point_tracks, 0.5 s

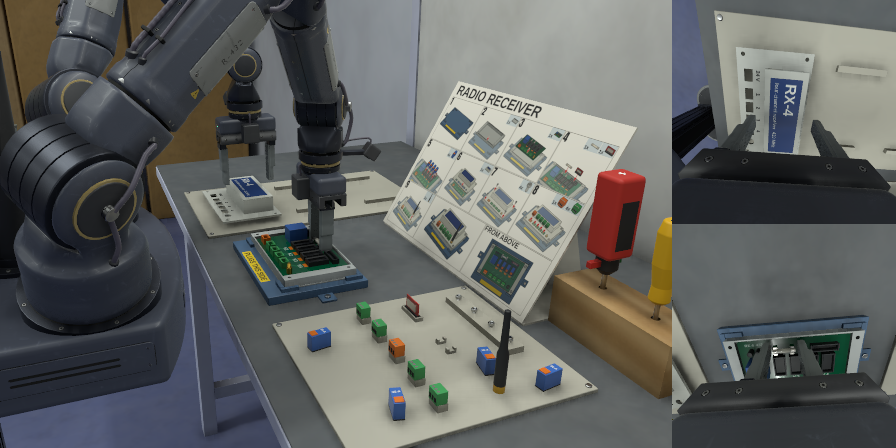R -26 24 1052, -1 93 37, 37 34 -86, 38. L -178 -98 1272, 0 93 37, 92 -14 36, 80. Base. Camera 443, 0 -93 -37
0: (319.5, 168.3, 1.008)
1: (313.7, 230.9, 1.077)
2: (325.8, 243.4, 1.027)
10: (244.3, 116.0, 1.228)
11: (270.8, 172.1, 1.290)
12: (222.9, 177.4, 1.254)
base: (0.000, 0.000, 0.000)

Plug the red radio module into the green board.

0: (320.0, 160.2, 1.003)
1: (314.1, 223.5, 1.073)
2: (326.6, 235.9, 1.022)
10: (244.2, 116.0, 1.228)
11: (270.8, 172.1, 1.290)
12: (222.8, 177.4, 1.254)
